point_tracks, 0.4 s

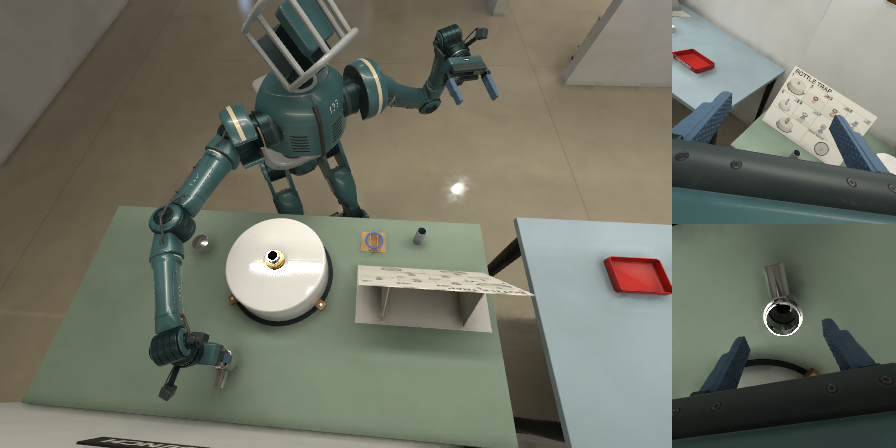R -327 350 796, 3 49 87, -100 -5 6, 82. L 388 -350 840, 28 93 -25, -94 22 -27, 110. Base. Camera 1736, -3 -48 -87
0: (189.6, 350.9, 0.692)
1: (229.1, 358.1, 0.793)
2: (191.2, 355.1, 0.799)
10: (458.9, 61.6, 0.870)
11: (456.1, 98.4, 0.822)
12: (494.5, 93.6, 0.857)
base: (0.000, 0.000, 0.000)

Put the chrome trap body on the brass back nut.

0: (199.3, 352.5, 0.733)
1: (235.6, 359.1, 0.835)
2: (199.5, 356.2, 0.841)
10: (458.8, 61.6, 0.870)
11: (456.1, 98.5, 0.822)
12: (494.4, 93.6, 0.857)
